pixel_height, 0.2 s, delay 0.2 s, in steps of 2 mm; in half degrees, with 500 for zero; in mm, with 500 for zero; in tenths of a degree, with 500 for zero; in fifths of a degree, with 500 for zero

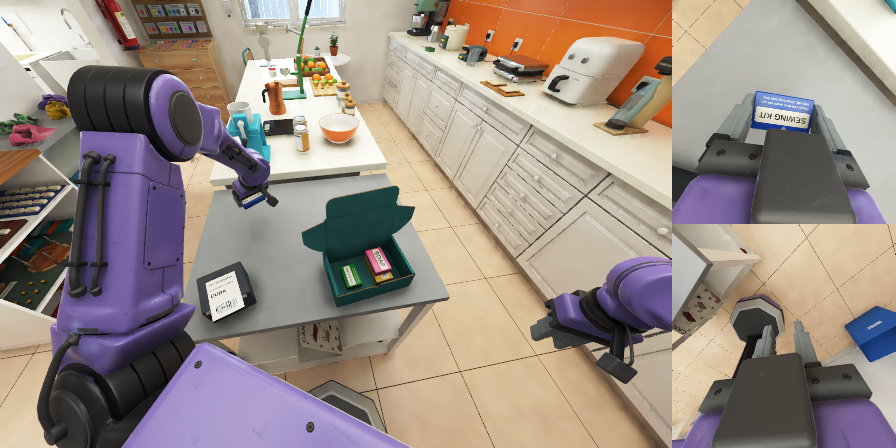R 427 487 127, 1 100 0, 93 -1 -37, 29. L -293 518 578, -35 85 40, 74 -1 67, 79. Base. Head 22 49. Camera 1496, 0 75 66, 100 0 0

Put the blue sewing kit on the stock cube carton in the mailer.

R548335505500500500500 L253221490498501499495 B500500500 E500500
